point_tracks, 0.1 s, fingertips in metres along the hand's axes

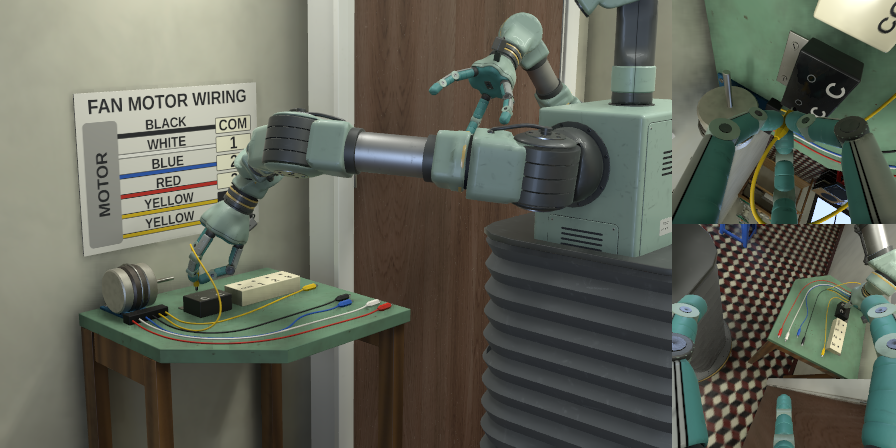R 249 -202 1723, -50 75 -43, -73 -10 68, 142, tips 0 -82 147, 71 41 147, -71 41 147. L -257 95 1694, -51 85 15, 86 48 17, 5, tips 0 10 143, 8 -5 144, -10 -5 144. Base. Camera 534, 0 -98 -22
0: (494.1, 73.0, 1.775)
1: (503.6, 116.9, 1.669)
2: (432.4, 115.1, 1.778)
3 thumb: (0.000, -0.082, 0.147)
4 index: (0.071, 0.041, 0.147)
5 middle: (-0.071, 0.041, 0.147)
10: (228.1, 219.4, 1.676)
11: (202.3, 277.4, 1.696)
12: (190.5, 271.2, 1.692)
13 thumb: (0.000, 0.010, 0.143)
14 index: (0.008, -0.005, 0.144)
15 middle: (-0.010, -0.005, 0.144)
base: (0.000, 0.000, 0.000)

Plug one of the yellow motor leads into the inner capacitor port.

0: (494.0, 72.9, 1.775)
1: (503.6, 116.9, 1.669)
2: (432.4, 115.1, 1.778)
10: (228.2, 223.4, 1.678)
11: (207.8, 284.1, 1.701)
12: (185.9, 272.5, 1.693)
13 thumb: (0.000, -0.007, 0.132)
14 index: (-0.026, 0.009, 0.112)
15 middle: (0.026, 0.010, 0.112)
